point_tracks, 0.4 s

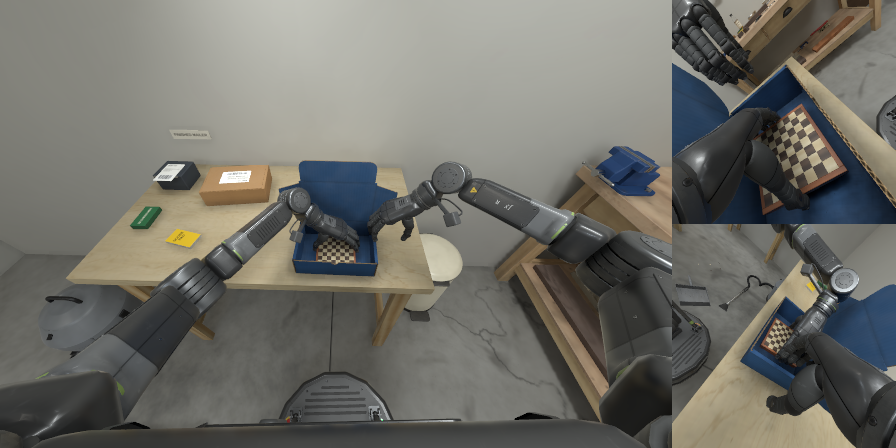R 151 36 633, 0 66 75, -100 -3 3, 64, tips 15 7 124, 21 86 125, 4 86 125, -13 87 121, -28 89 109. L 1 81 729, 5 67 74, -100 0 7, 96, tips 16 21 119, 21 -114 119, 4 -112 124, -13 -112 118, -27 -103 103. Base. Head -1 48. Camera 1480, 0 -67 -74
0: (397.1, 205.1, 0.543)
1: (403.5, 236.4, 0.631)
2: (373.5, 235.4, 0.634)
3: (0.015, 0.007, 0.124)
4: (0.021, 0.086, 0.125)
5: (0.004, 0.086, 0.125)
6: (-0.013, 0.087, 0.121)
7: (-0.028, 0.089, 0.109)
10: (333.0, 223.3, 0.640)
11: (317.5, 247.8, 0.733)
12: (353.1, 248.1, 0.725)
13: (0.016, 0.021, 0.119)
14: (0.021, -0.114, 0.119)
15: (0.004, -0.112, 0.124)
16: (-0.013, -0.112, 0.118)
17: (-0.027, -0.103, 0.103)
base: (0.000, 0.000, 0.000)
head: (-0.018, 0.837)

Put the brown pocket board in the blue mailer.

0: (397.1, 205.1, 0.543)
1: (403.4, 236.4, 0.631)
2: (373.6, 235.4, 0.634)
5: (0.004, 0.086, 0.126)
6: (-0.013, 0.086, 0.122)
10: (333.3, 226.2, 0.649)
11: (318.0, 249.9, 0.742)
12: (353.1, 250.3, 0.734)
13: (0.012, 0.003, 0.123)
14: (0.021, -0.099, 0.124)
15: (0.006, -0.093, 0.127)
16: (-0.012, -0.102, 0.121)
17: (-0.028, -0.105, 0.101)
